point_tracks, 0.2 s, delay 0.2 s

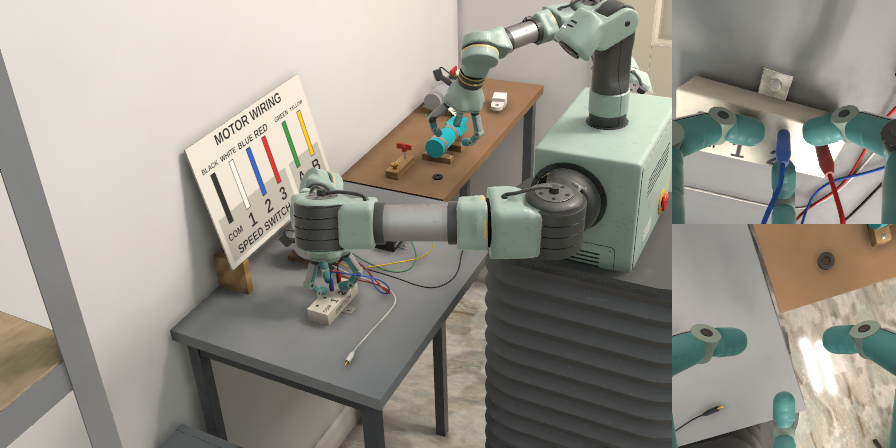R 279 -216 2016, -15 69 71, 97 -5 25, 60, tips 0 -37 139, 33 19 140, -33 19 139. L -9 135 1788, 9 85 52, -28 -48 83, 30, tips 0 23 132, 20 -12 133, -20 -12 133. Base. Camera 1076, -9 -85 -52
0: (465.4, 92.2, 1.930)
1: (436.7, 132.7, 2.006)
2: (467.8, 132.0, 2.025)
3: (0.000, -0.037, 0.139)
4: (0.033, 0.019, 0.140)
5: (-0.033, 0.019, 0.139)
10: (325.3, 239.0, 1.725)
11: (327.4, 280.5, 1.808)
12: (334.0, 293.3, 1.767)
13: (0.000, 0.023, 0.132)
14: (0.020, -0.012, 0.133)
15: (-0.020, -0.012, 0.133)
base: (0.000, 0.000, 0.000)

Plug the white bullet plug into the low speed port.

0: (465.4, 92.2, 1.930)
1: (436.7, 132.7, 2.006)
2: (467.8, 132.0, 2.026)
5: (-0.033, 0.019, 0.140)
10: (322.5, 225.7, 1.726)
11: (324.5, 267.7, 1.809)
12: (331.0, 280.2, 1.767)
13: (0.000, 0.024, 0.133)
